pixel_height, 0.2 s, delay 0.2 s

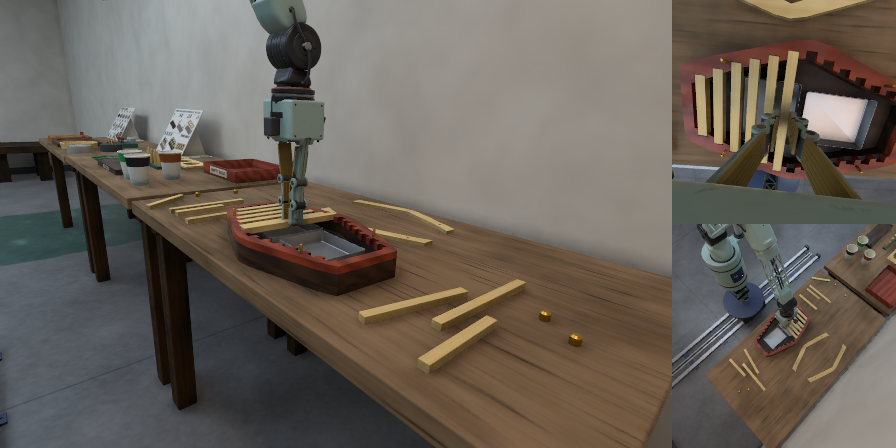R -90 228 839, 0 100 0, 61 0 -79, 17. Camera 307, 1 29 96, 100 -4 0

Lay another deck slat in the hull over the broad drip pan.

R291214073500500500483
